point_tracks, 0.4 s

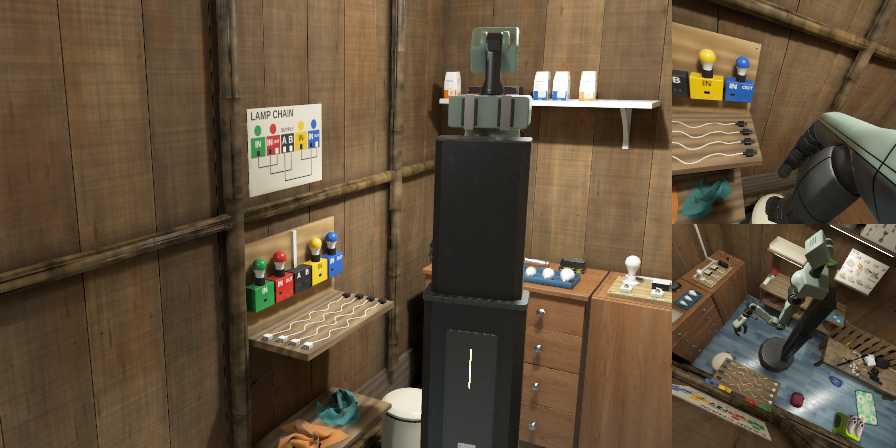R 350 124 2299, -33 93 16, -37 -28 89, 14, tips 20 32 148, 21 79 150, 8 53 90, -13 49 80. Base. Camera 843, 0 -97 -22
0: (448.6, 226.6, 2.280)
1: (438.6, 260.3, 2.283)
2: (433.6, 257.0, 2.314)
3: (0.020, 0.032, 0.148)
4: (0.021, 0.079, 0.150)
5: (0.008, 0.053, 0.090)
6: (-0.013, 0.049, 0.080)
base: (0.000, 0.000, 0.000)

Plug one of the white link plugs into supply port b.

0: (424.1, 234.2, 2.253)
1: (412.7, 268.0, 2.248)
2: (407.3, 264.8, 2.278)
4: (0.021, 0.080, 0.150)
5: (0.008, 0.052, 0.089)
6: (-0.014, 0.049, 0.080)
